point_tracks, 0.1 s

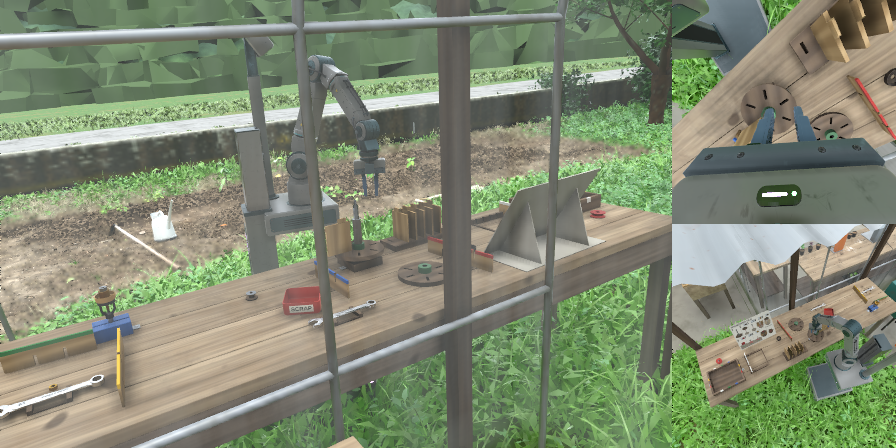R 127 -114 1785, 8 95 29, 99 -5 -9, 28. Base. Camera 1464, -9 -95 -29
0: (368.2, 158.7, 1.751)
1: (363.4, 191.9, 1.787)
2: (376.7, 191.1, 1.783)
base: (0.000, 0.000, 0.000)

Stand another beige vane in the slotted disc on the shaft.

0: (380.1, 161.7, 1.797)
1: (375.4, 194.3, 1.828)
2: (387.9, 192.8, 1.835)
